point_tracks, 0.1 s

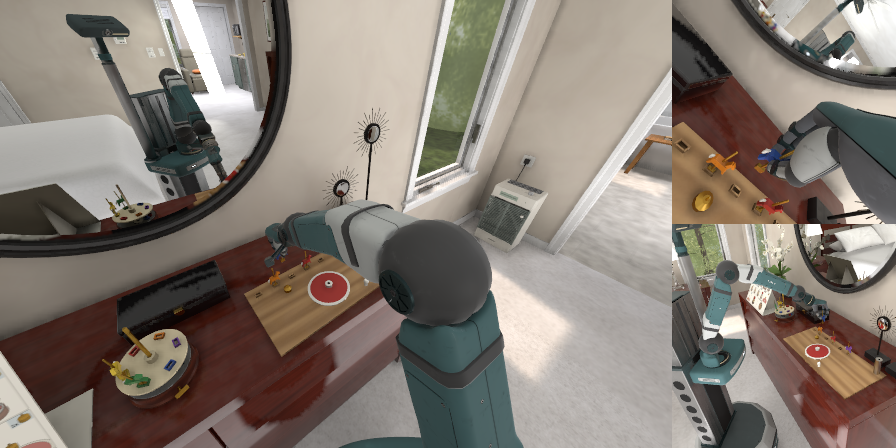R -170 82 755, -3 64 77, -63 -61 48, 8, tips 15 33 124, 21 56 125, 4 56 125. Base. Camera 675, 0 -80 -60
0: (273.0, 224.9, 0.663)
1: (281.7, 252.8, 0.749)
2: (277.0, 246.8, 0.762)
3: (0.015, 0.033, 0.124)
4: (0.021, 0.056, 0.125)
5: (0.004, 0.056, 0.125)
base: (0.000, 0.000, 0.000)

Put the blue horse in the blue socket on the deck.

0: (255.1, 234.8, 0.619)
1: (265.2, 262.3, 0.707)
2: (261.2, 257.8, 0.716)
3: (0.016, 0.042, 0.121)
4: (0.021, 0.050, 0.123)
5: (0.004, 0.054, 0.124)
